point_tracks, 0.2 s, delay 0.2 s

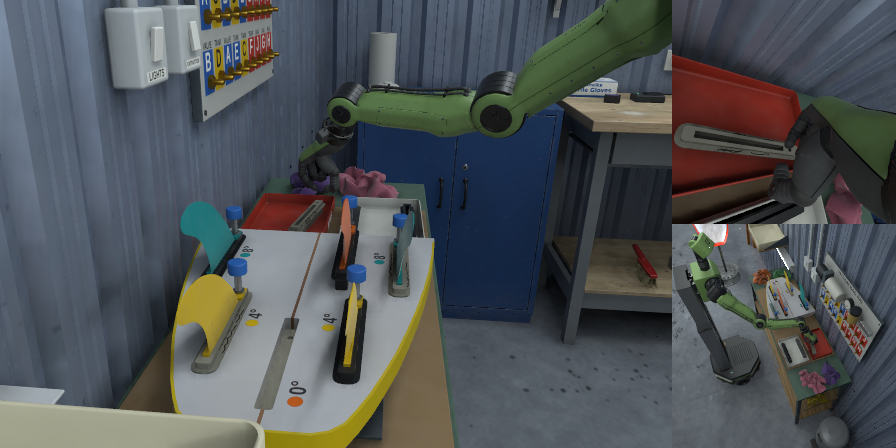R -29 -68 1279, 17 89 43, -73 -18 66, 12, tips 18 27 106, 18 66 108, 6 43 74, -10 40 65. Base. Camera 485, 1 -93 -36
0: (310.8, 138.5, 1.228)
1: (326.8, 192.5, 1.268)
2: (316.1, 190.3, 1.290)
3: (0.018, 0.027, 0.106)
4: (0.018, 0.066, 0.108)
5: (0.006, 0.043, 0.074)
6: (-0.010, 0.040, 0.065)
base: (0.000, 0.000, 0.000)

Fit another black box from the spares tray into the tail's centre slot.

0: (327.9, 138.0, 1.261)
1: (336.7, 194.4, 1.270)
2: (331.8, 192.7, 1.301)
6: (-0.010, 0.040, 0.066)
